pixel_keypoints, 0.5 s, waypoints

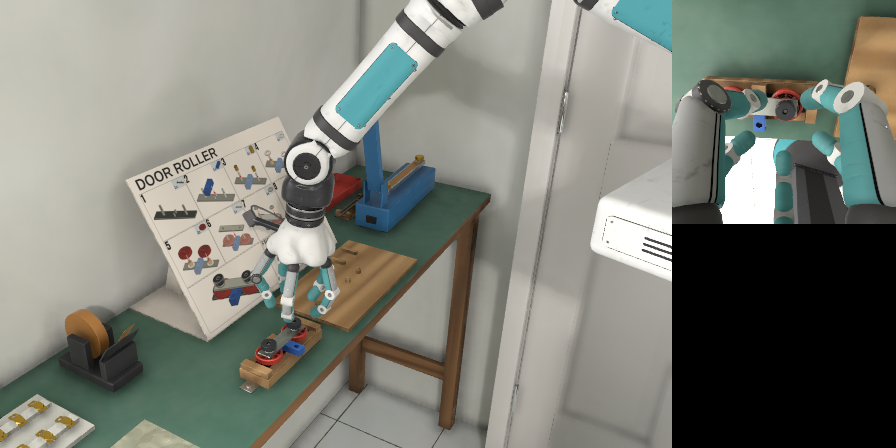R -66 125 1058, -12 88 45, 98 5 17, 60, tips 0 -38 146, 36 -12 147, 22 31 147, -23 31 147, -36 -12 147. Camera 665, 1 -90 -44

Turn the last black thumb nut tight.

R517510475451580455494598490t500500500i500500500m500500500r500500500l499500500
